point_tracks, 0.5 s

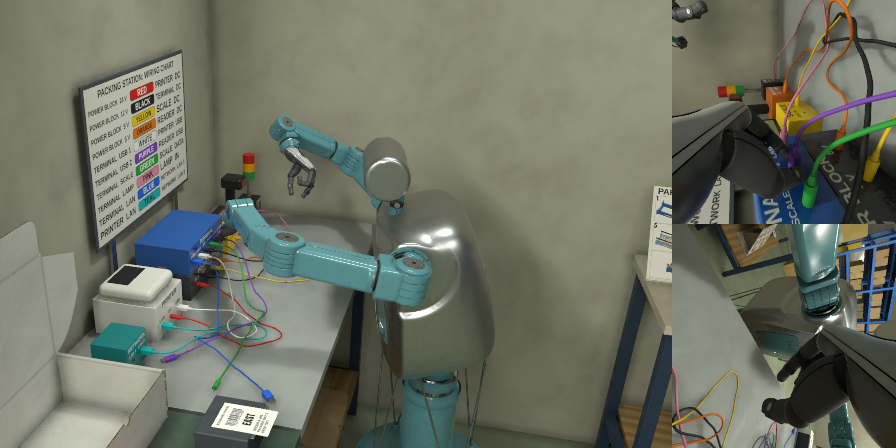R -119 -98 2140, -25 95 -17, 93 18 -32, 15, tips 15 26 124, 15 68 125, 6 44 74. L -349 37 2038, -69 52 50, -32 40 -86, 6, tips 19 -34 123, 16 -63 126, 6 -45 63. Base. Camera 974, 4 -92 -40
0: (306.6, 155.5, 2.160)
1: (291.8, 190.6, 2.146)
2: (302.0, 192.4, 2.134)
3: (0.015, 0.026, 0.124)
4: (0.015, 0.068, 0.125)
5: (0.006, 0.044, 0.074)
10: (242.8, 214.2, 1.978)
11: (215.7, 237.3, 2.027)
12: (219.7, 233.8, 2.049)
13: (0.019, -0.034, 0.123)
14: (0.016, -0.063, 0.126)
15: (0.006, -0.045, 0.063)
base: (0.000, 0.000, 0.000)

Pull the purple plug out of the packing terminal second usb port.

0: (306.8, 155.5, 2.160)
1: (291.9, 190.5, 2.145)
2: (302.1, 192.4, 2.134)
4: (0.015, 0.067, 0.125)
10: (246.4, 200.9, 1.959)
11: (218.3, 225.2, 2.004)
12: (223.6, 220.6, 2.033)
13: (0.016, -0.027, 0.124)
14: (0.016, -0.068, 0.125)
15: (0.006, -0.043, 0.072)
